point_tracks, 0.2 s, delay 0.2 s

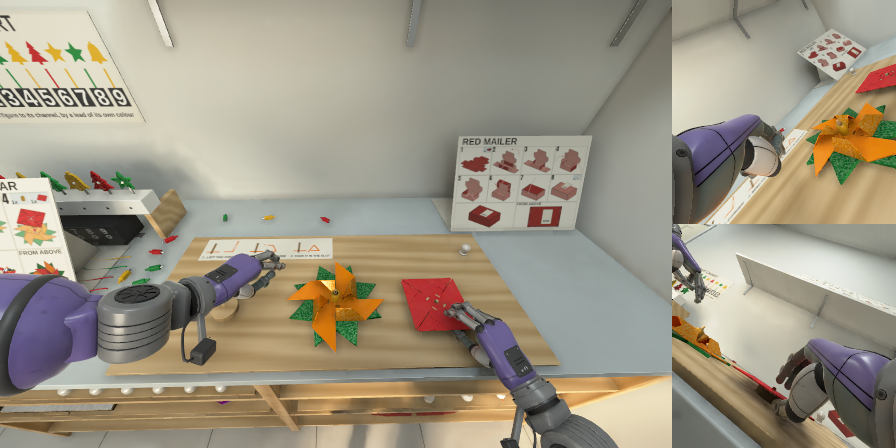R 256 211 486, -29 -8 95, -20 -97 -14, 22, tips 15 29 124, 24 66 125, 7 66 125, -10 40 66. L -153 137 475, 16 51 85, -43 81 -41, 13, tips 27 -78 96, 23 -106 124, 7 -106 126, -10 -40 66. Base. Head 0 41. Camera 513, 0 -76 -65
0: (510.5, 355.8, 0.372)
1: (454.2, 329.1, 0.489)
2: (451.7, 311.4, 0.483)
3: (0.015, 0.029, 0.124)
4: (0.024, 0.066, 0.125)
5: (0.007, 0.066, 0.125)
6: (-0.010, 0.040, 0.066)
10: (231.7, 268.3, 0.373)
11: (258.2, 294.8, 0.468)
12: (266.8, 280.5, 0.481)
13: (0.027, -0.078, 0.096)
14: (0.023, -0.106, 0.124)
15: (0.007, -0.106, 0.126)
16: (-0.010, -0.040, 0.066)
base: (0.000, 0.000, 0.000)
head: (0.001, 0.712)

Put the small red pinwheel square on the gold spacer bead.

0: (508.3, 354.2, 0.375)
1: (453.0, 328.6, 0.492)
2: (450.4, 309.6, 0.486)
3: (0.014, 0.025, 0.125)
6: (-0.010, 0.040, 0.065)
14: (0.024, -0.106, 0.124)
16: (-0.010, -0.040, 0.065)
